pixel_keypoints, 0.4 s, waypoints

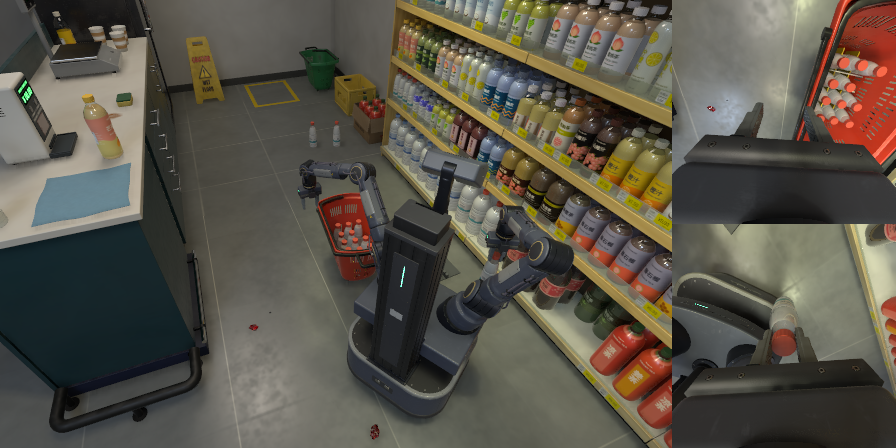R 639 135 1490, 0 75 66, 99 9 -10, 30. L -131 -95 1905, -1 75 66, 93 -24 28, 58. Base. Camera 1664, 0 -75 -66

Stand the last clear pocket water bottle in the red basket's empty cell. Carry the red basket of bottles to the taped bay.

R666516500652548499662550500 L473442500482467501465473499 B498498529
